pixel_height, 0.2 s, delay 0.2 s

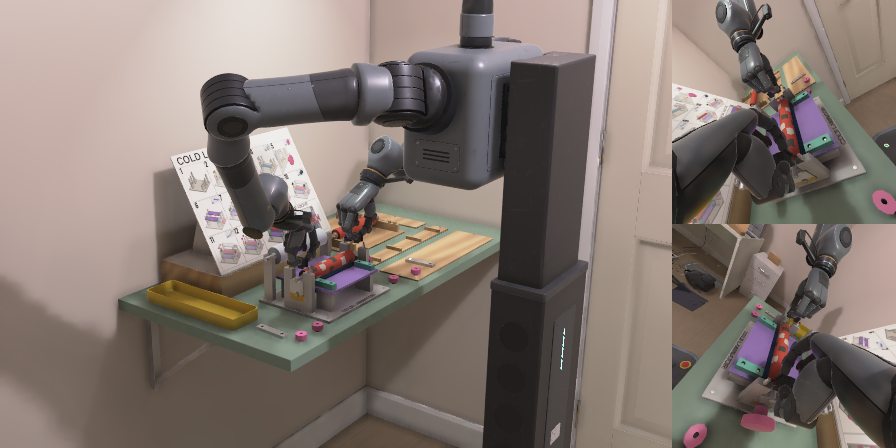R 49 684 2001, -4 100 -3, -74 -5 -67, 5, tips 16 31 107, 25 60 109, 6 44 64, -13 42 57. L -76 685 1834, 2 100 5, -43 5 -90, 5, tips 17 -31 107, 25 -60 109, 6 -45 64, -13 -42 57. Base. Camera 799, 0 31 95, 100 0 0

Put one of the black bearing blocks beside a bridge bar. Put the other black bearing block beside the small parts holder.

R369232121500499500495t503511496i499490494m500500500r500499500 L297259129500469500495t503489495i499511494m500500500r500501500 B500500500
